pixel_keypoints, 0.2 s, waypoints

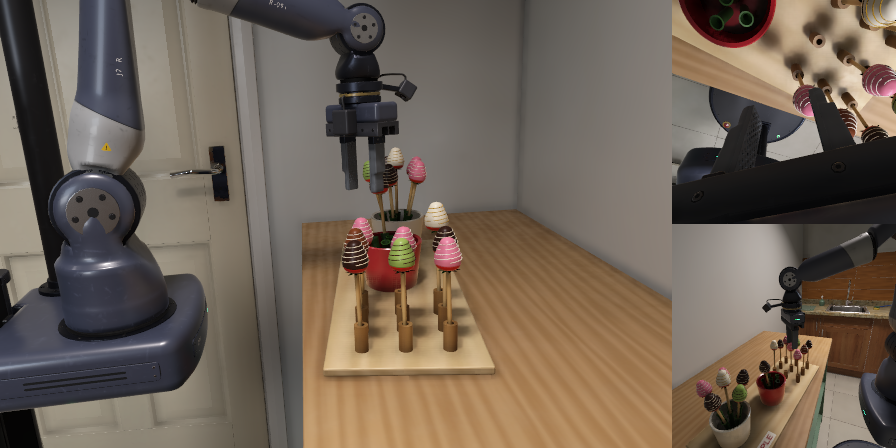R 43 -64 830, 6 97 22, 68 12 -72, 44. Base. Camera 371, -5 -96 -26

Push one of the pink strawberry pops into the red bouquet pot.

R520330457508448464539455462 B500500500
